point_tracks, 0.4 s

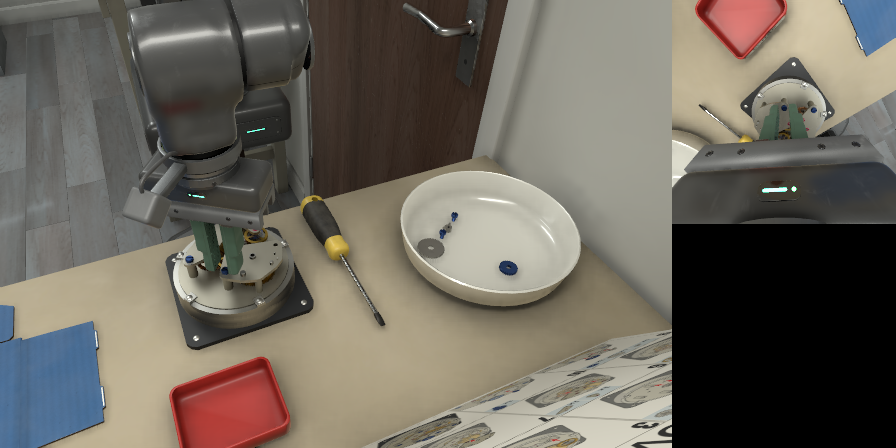R -118 36 549, -1 73 69, -98 -15 14, 14. Camera 485, 1 -73 -69
0: (204.0, 166.2, 0.466)
1: (238.0, 260.2, 0.546)
2: (207.3, 255.1, 0.551)

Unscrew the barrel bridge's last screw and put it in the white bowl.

0: (203.2, 165.6, 0.466)
1: (227.2, 267.7, 0.538)
2: (217.0, 246.3, 0.560)
